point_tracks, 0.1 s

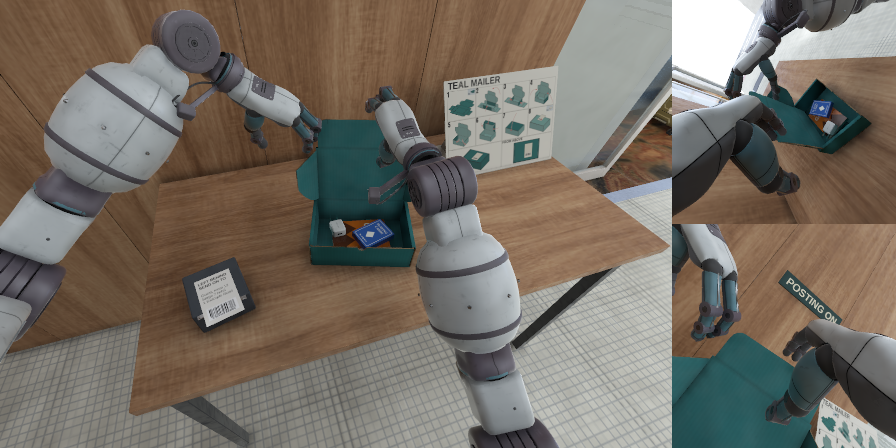R 92 -198 670, -14 -14 98, -17 -97 -17, 96, tips 21 0 153, 30 116 155, 6 116 154. L -112 -177 663, 1 34 94, -100 -4 2, 76, tips 21 -10 153, 30 -106 155, 6 -107 154. Base. Head 2 48. Camera 1449, 0 -67 -74
0: (395.0, 123.3, 0.552)
1: (380.6, 159.4, 0.680)
2: (373.0, 105.8, 0.660)
3: (0.021, 0.000, 0.153)
4: (0.030, 0.116, 0.155)
5: (0.006, 0.116, 0.154)
10: (272.3, 102.4, 0.550)
11: (261.5, 141.0, 0.664)
12: (305.6, 142.3, 0.662)
13: (0.021, -0.010, 0.153)
14: (0.030, -0.106, 0.155)
15: (0.006, -0.107, 0.154)
base: (0.000, 0.000, 0.000)
head: (0.041, 0.831)

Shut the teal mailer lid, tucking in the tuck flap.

0: (381.8, 130.3, 0.560)
1: (369.3, 162.9, 0.689)
2: (365.7, 109.3, 0.667)
10: (272.0, 102.1, 0.549)
11: (261.2, 140.7, 0.664)
12: (305.4, 142.0, 0.661)
13: (0.021, -0.009, 0.153)
